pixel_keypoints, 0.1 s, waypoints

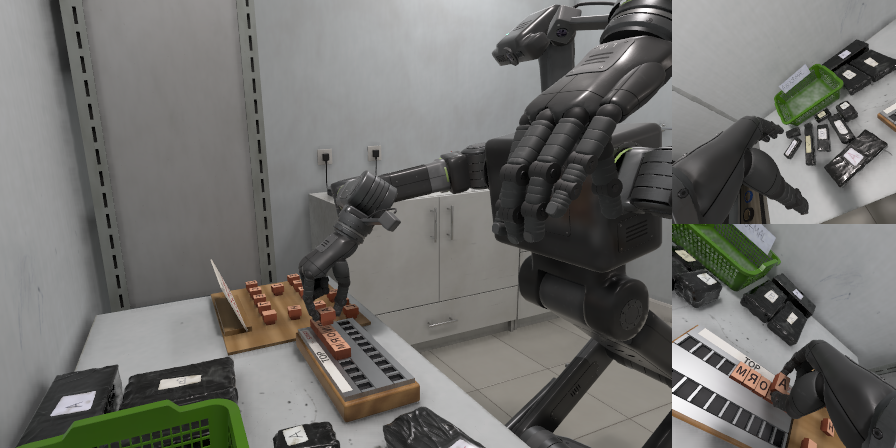R -18 155 785, 5 97 22, -93 13 -35, 12, tips 15 28 124, 15 66 126, 7 44 64, -10 42 57, -22 41 52. L 190 -9 370, 5 98 21, 92 -13 36, 96, tips 15 12 123, 21 -106 124, 4 -106 125, -13 -107 122, -28 -104 102. Base. Camera 415, -5 -98 -21

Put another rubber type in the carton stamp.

R498543427507646427497650431t501512497i502487497m500501499r499501499l501500501 L733257500772470500670495500 B500500500
